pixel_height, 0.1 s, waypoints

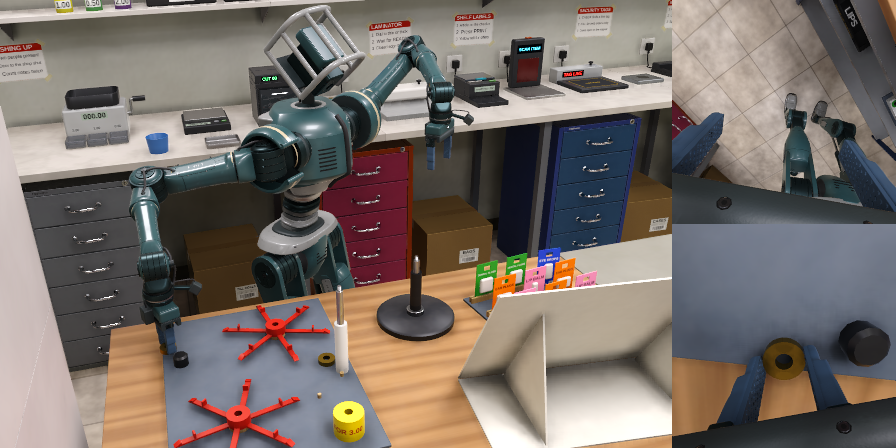R -428 881 1254, -1 100 1, 58 1 -81, 38. L 295 662 1869, 0 100 0, -53 0 -85, 110. Base. Camera 907, -1 42 91, 100 3 0

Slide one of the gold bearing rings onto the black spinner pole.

R166342026500501500463 B500500500
